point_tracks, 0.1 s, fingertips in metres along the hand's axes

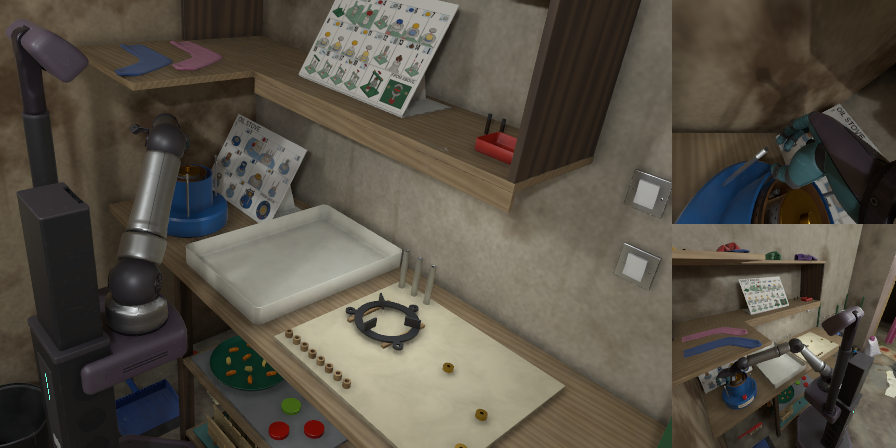R -549 -221 2054, -9 73 67, -2 -68 74, 30, tips 15 25 125, 24 70 126, 6 70 125, -10 40 66, -22 39 59. Base. Camera 1008, 9 -88 -46
0: (169.1, 127.6, 1.973)
1: (170.9, 161.9, 2.036)
2: (173.5, 153.1, 2.073)
3 thumb: (0.015, 0.025, 0.125)
4 index: (0.024, 0.070, 0.126)
5 middle: (0.006, 0.070, 0.125)
6 ring: (-0.010, 0.040, 0.066)
7 little: (-0.022, 0.039, 0.059)
base: (0.000, 0.000, 0.000)

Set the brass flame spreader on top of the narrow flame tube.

0: (169.4, 120.1, 1.959)
1: (171.1, 156.2, 2.016)
2: (174.7, 144.6, 2.064)
3 thumb: (0.015, 0.013, 0.125)
4 index: (0.024, 0.074, 0.126)
5 middle: (0.006, 0.074, 0.125)
6 ring: (-0.010, 0.041, 0.066)
7 little: (-0.021, 0.039, 0.059)
